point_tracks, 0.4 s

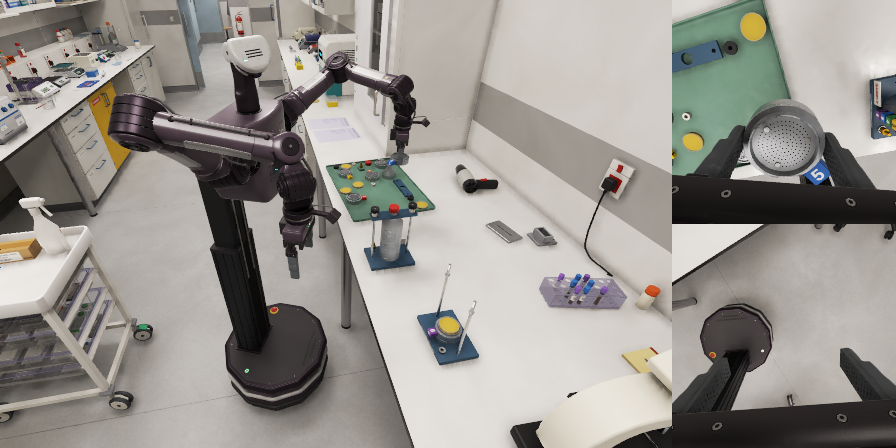R -85 84 873, 1 81 58, -21 57 -79, 110. L 258 -271 1407, 1 81 59, -11 58 -80, 75. Base. Camera 901, -1 -81 -59
0: (297.8, 217.4, 0.802)
1: (308.2, 240.7, 0.924)
2: (293.4, 274.3, 0.821)
10: (401.5, 127.6, 1.336)
11: (398.9, 161.5, 1.368)
12: (398.1, 151.4, 1.445)
base: (0.000, 0.000, 0.000)

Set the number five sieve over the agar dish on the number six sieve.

0: (298.9, 221.0, 0.798)
1: (309.2, 243.6, 0.920)
2: (294.3, 278.0, 0.817)
10: (402.7, 128.4, 1.328)
11: (399.9, 162.0, 1.364)
12: (399.1, 152.5, 1.435)
base: (0.048, -0.074, -0.190)
